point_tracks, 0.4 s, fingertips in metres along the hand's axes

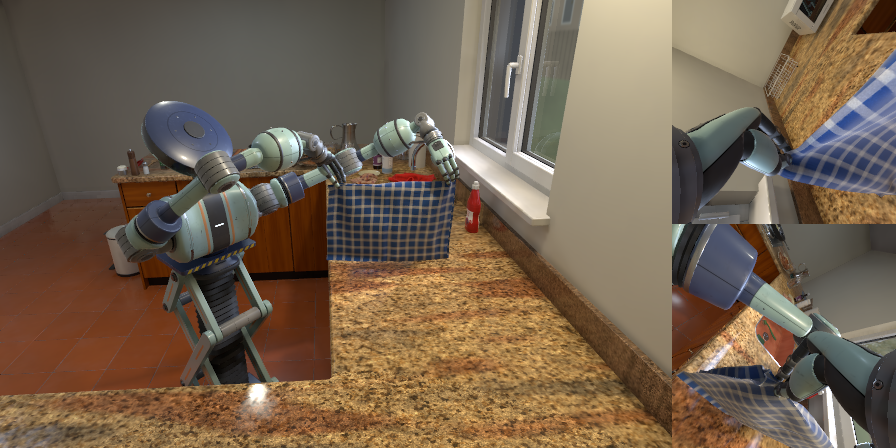R 3 -141 1453, 52 79 33, 6 -42 91, 0, tips 14 36 126, 22 51 126, 3 50 127, -12 47 121. L 384 -152 1420, 46 84 29, 2 -33 94, 0, tips 17 -46 122, 21 -59 126, 4 -53 125, -13 -49 122. Camera 771, -3 -92 -39
0: (317.7, 153.6, 1.413)
1: (335.8, 183.6, 1.444)
2: (336.1, 181.7, 1.462)
3 thumb: (0.014, 0.036, 0.126)
4 index: (0.022, 0.051, 0.126)
5 middle: (0.003, 0.050, 0.127)
6 ring: (-0.012, 0.047, 0.121)
10: (433.8, 147.0, 1.386)
11: (446.8, 177.8, 1.429)
12: (448.2, 179.1, 1.411)
13 thumb: (0.017, -0.046, 0.122)
14 index: (0.021, -0.059, 0.126)
15 middle: (0.004, -0.053, 0.125)
16 ring: (-0.013, -0.049, 0.122)

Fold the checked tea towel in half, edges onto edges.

0: (317.7, 153.7, 1.413)
1: (335.8, 183.6, 1.443)
2: (336.1, 181.7, 1.461)
3 thumb: (0.017, 0.057, 0.118)
4 index: (0.020, 0.039, 0.121)
5 middle: (0.004, 0.042, 0.123)
10: (434.2, 147.3, 1.386)
11: (447.2, 178.0, 1.430)
12: (448.6, 179.4, 1.411)
13 thumb: (0.017, -0.055, 0.119)
14 index: (0.020, -0.047, 0.122)
15 middle: (0.004, -0.049, 0.123)
